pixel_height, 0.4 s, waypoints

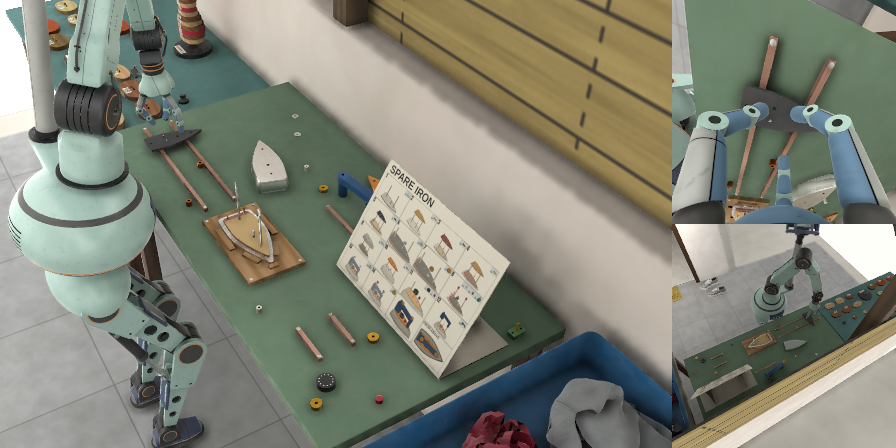R -484 1176 1911, 3 100 -1, 94 -3 33, 63, tips 0 -28 146, 15 9 147, -63 36 147. Base. Camera 1246, 0 63 78, 100 0 0

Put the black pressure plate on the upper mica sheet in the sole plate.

R163118067501536502501t500500500i500500500m500500500
